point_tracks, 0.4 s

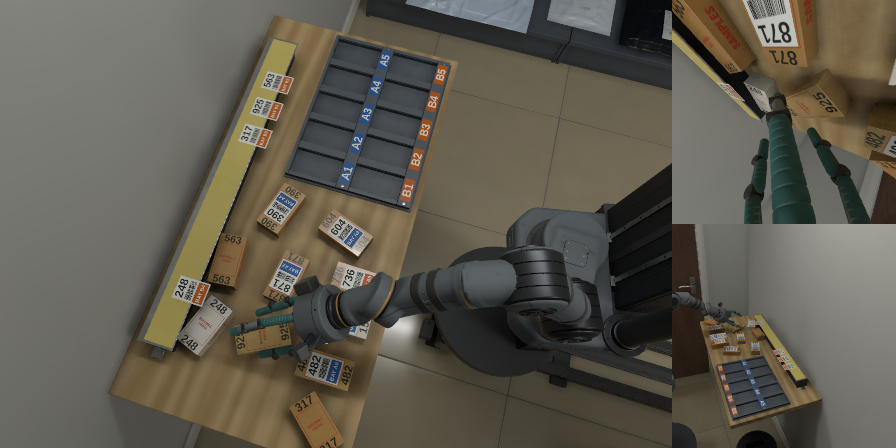R -159 211 1001, -81 29 52, 58 21 79, 80. Camera 1028, 0 -34 -94
0: (301.1, 319.3, 0.939)
1: (235.0, 330.1, 0.962)
2: (271.0, 332.1, 1.041)

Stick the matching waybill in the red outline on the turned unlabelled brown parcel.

0: (301.7, 313.7, 0.934)
1: (242.9, 324.7, 0.972)
2: (264.4, 326.4, 1.019)
